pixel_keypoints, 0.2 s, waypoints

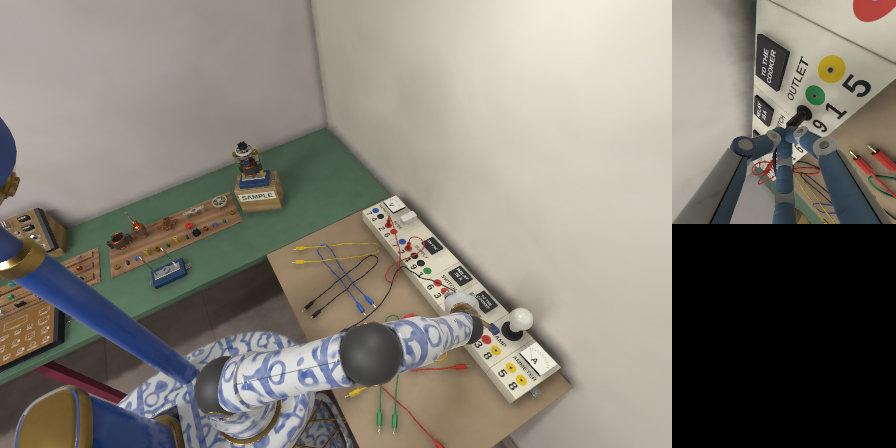R 363 221 997, 29 -4 96, -82 50 27, 0, tips 0 -5 148, 5 5 148, -6 5 148. Base. Camera 1052, -10 -64 -76

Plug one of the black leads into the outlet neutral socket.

R626621505625609506616614506t500512493i486491491m512492492 B500500500
